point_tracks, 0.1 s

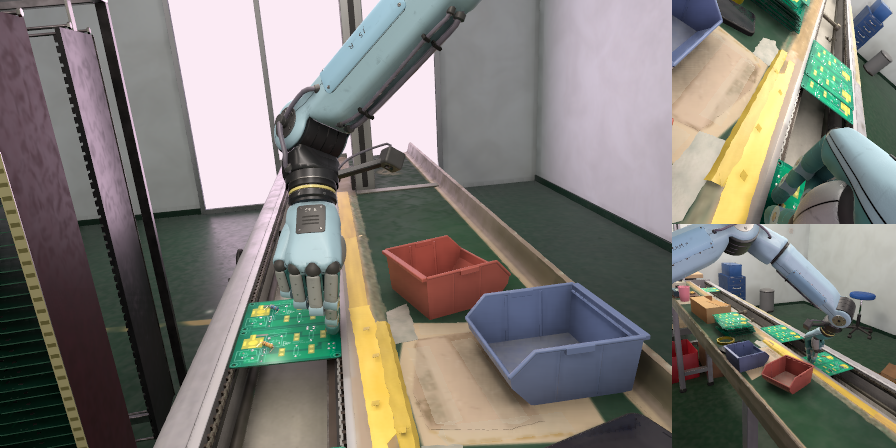R -5 112 595, 10 95 29, -7 30 -95, 0, tips 15 39 124, 16 57 126, 6 44 69, -10 40 61, -21 40 55. Camera 302, -10 -95 -30
0: (320.0, 221.2, 0.560)
1: (331.5, 313.0, 0.605)
2: (330.2, 321.1, 0.586)
3: (0.015, 0.039, 0.124)
4: (0.016, 0.057, 0.126)
5: (0.006, 0.044, 0.069)
6: (-0.010, 0.040, 0.061)
7: (-0.021, 0.040, 0.055)

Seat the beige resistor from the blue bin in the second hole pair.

0: (317.8, 209.2, 0.556)
1: (329.5, 302.5, 0.601)
2: (328.0, 310.4, 0.582)
3: (0.016, 0.046, 0.122)
4: (0.017, 0.049, 0.123)
5: (0.006, 0.044, 0.066)
6: (-0.010, 0.041, 0.060)
7: (-0.020, 0.040, 0.054)
